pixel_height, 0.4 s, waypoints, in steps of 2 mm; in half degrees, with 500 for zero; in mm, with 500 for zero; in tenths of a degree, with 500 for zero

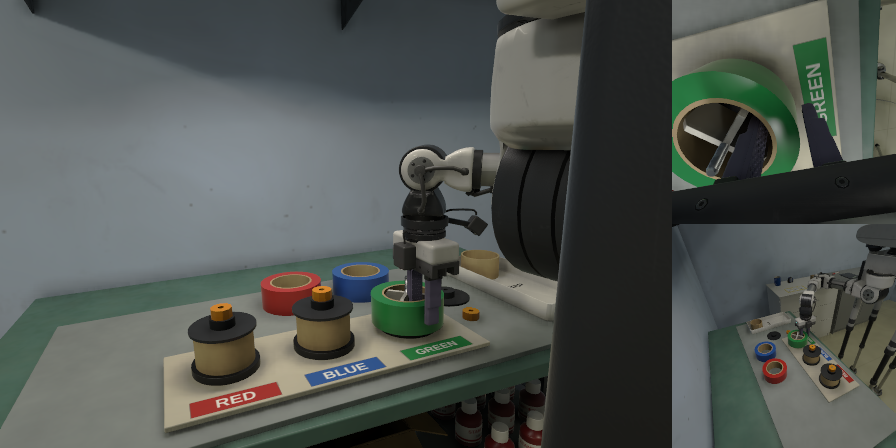R 127 275 621, 0 100 1, 38 1 -93, 34. Base. Camera 1140, -1 21 98, 100 4 0

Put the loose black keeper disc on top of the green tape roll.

R423281456500500500500 B500500500
